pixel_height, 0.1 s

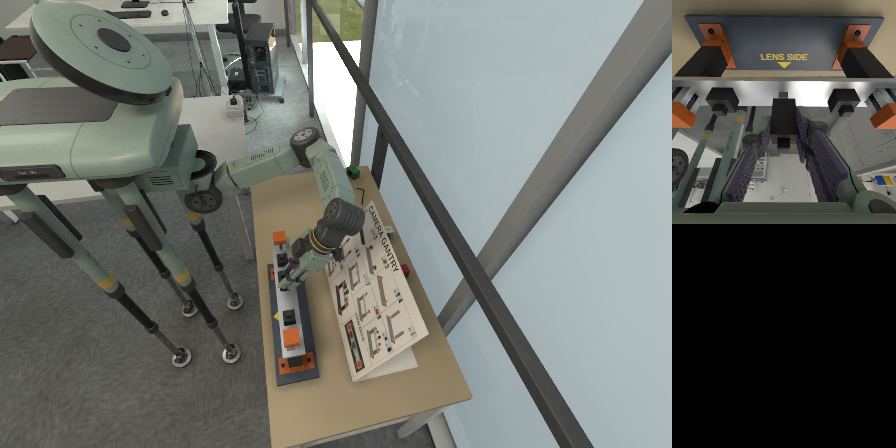R -97 710 428, -54 83 -11, 21 0 -98, 29. Base. Camera 939, 3 76 65, 100 -4 0

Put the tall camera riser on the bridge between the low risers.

R288276226500500500490
